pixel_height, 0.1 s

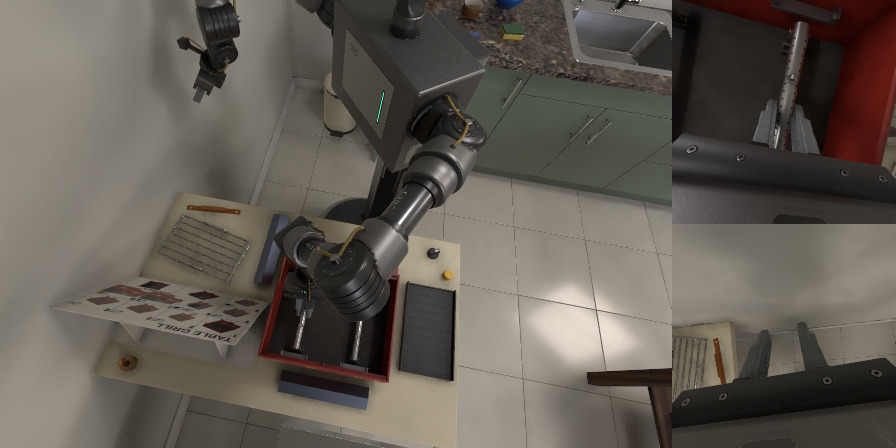R -387 762 809, -54 84 5, 10 0 100, 33. L -46 933 183, -9 88 -46, -98 0 18, 18. Base. Camera 1027, 4 90 44, 100 -5 0

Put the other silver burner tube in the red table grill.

R198093265 L303310092500500499483 B500500500
